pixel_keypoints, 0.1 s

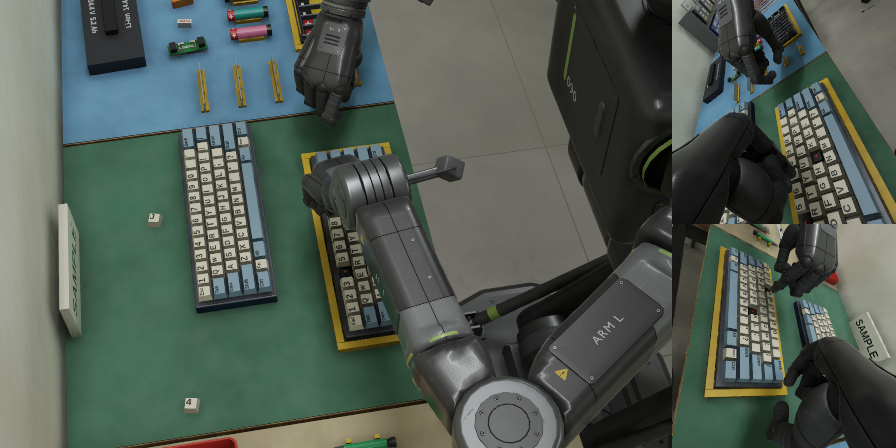R 4 -156 1384, 0 58 82, -35 77 -54, 8, tips 17 30 106, 18 64 108, 7 43 74, -9 40 66, -21 39 59. L 18 -6 1277, 1 58 82, 34 77 -55, 0, tips 21 -44 80, 17 -48 124, 6 -44 74, -10 -40 66, -23 -39 60. Base. Camera 1115, -1 -58 -82

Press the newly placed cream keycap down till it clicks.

R502237500506317501497343499t500500500i499500500m500500500r500500500l500500500 L513404500t500500500i500500500m500500500r500500500l500500500 B500500500
